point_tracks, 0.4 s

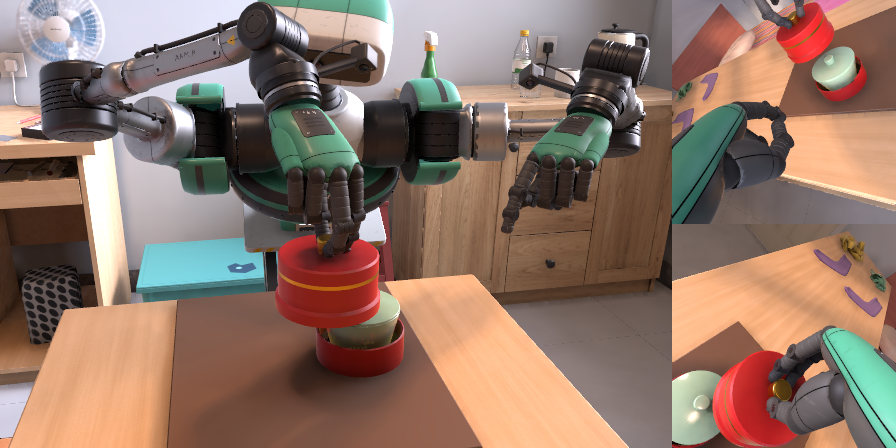R -6 14 679, -1 94 35, 47 32 -82, 15, tips 15 30 124, 25 58 126, 5 62 125, -10 43 56, -22 42 51. L 252 -3 803, -9 96 26, 66 -14 74, 0, tips 33 -78 95, 29 -110 121, 5 -40 64, -10 -37 59, -22 -37 54. Base. Camera 1194, 0 -93 -36
0: (330.7, 122.0, 0.637)
1: (322.1, 231.1, 0.694)
2: (337.6, 242.4, 0.665)
3: (0.015, 0.030, 0.124)
4: (0.025, 0.058, 0.126)
5: (0.005, 0.062, 0.125)
6: (-0.010, 0.043, 0.056)
7: (-0.022, 0.042, 0.051)
10: (558.1, 122.0, 0.772)
11: (544.5, 219.1, 0.811)
12: (537.5, 221.3, 0.796)
13: (0.033, -0.078, 0.095)
14: (0.029, -0.110, 0.121)
15: (0.005, -0.040, 0.064)
16: (-0.010, -0.037, 0.059)
17: (-0.022, -0.037, 0.054)
base: (0.000, 0.000, 0.000)

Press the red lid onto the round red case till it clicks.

0: (364.5, 125.6, 0.687)
1: (357.1, 229.0, 0.739)
2: (366.1, 235.0, 0.722)
3: (0.018, 0.052, 0.117)
4: (0.022, 0.046, 0.121)
5: (0.005, 0.052, 0.121)
6: (-0.010, 0.042, 0.056)
7: (-0.022, 0.041, 0.051)
10: (558.0, 121.5, 0.772)
11: (544.5, 218.7, 0.811)
12: (537.5, 220.8, 0.796)
14: (0.028, -0.109, 0.122)
